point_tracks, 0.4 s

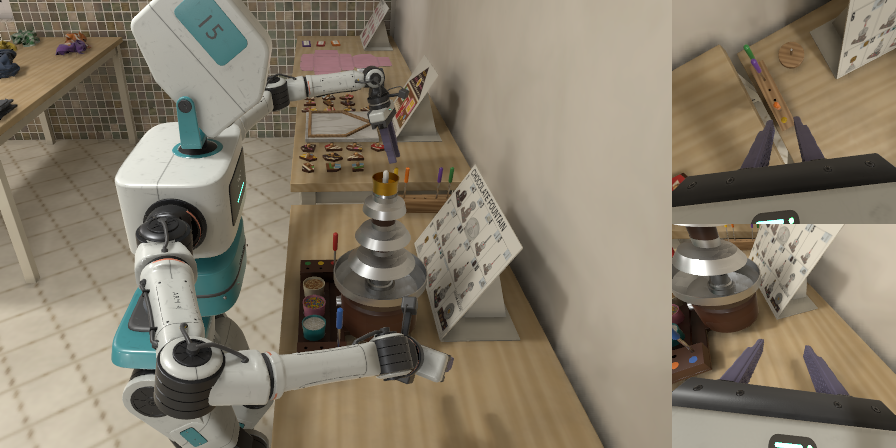R 179 257 1079, 37 21 90, 87 25 -42, 74. L 184 -214 1753, 28 87 41, -32 49 -81, 37. Base. Camera 910, 0 -86 -51
0: (411.5, 354.6, 0.971)
1: (404.4, 345.9, 1.099)
2: (449.9, 362.8, 1.059)
10: (383.7, 119.8, 1.704)
11: (391.0, 159.0, 1.730)
12: (395.1, 152.1, 1.776)
base: (0.000, 0.000, 0.000)

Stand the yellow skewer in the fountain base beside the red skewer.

0: (411.6, 354.7, 0.971)
1: (404.3, 346.0, 1.099)
2: (449.9, 362.8, 1.059)
10: (384.3, 123.3, 1.709)
11: (391.7, 162.3, 1.736)
12: (395.7, 155.2, 1.782)
